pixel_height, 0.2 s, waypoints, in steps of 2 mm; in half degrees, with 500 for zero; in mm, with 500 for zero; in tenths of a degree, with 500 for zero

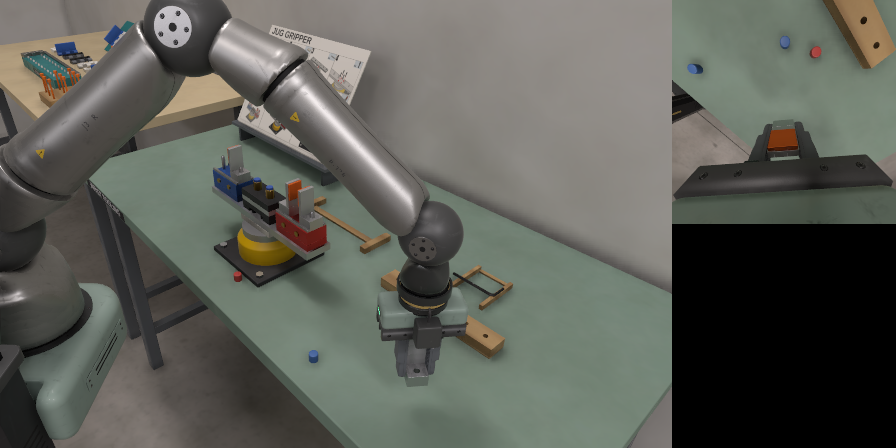R 114 556 509, 1 100 0, 100 -1 9, 30. Base. Camera 1433, 0 53 85, 100 0 0

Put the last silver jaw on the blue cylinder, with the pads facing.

R383297475500536501490 B500500500
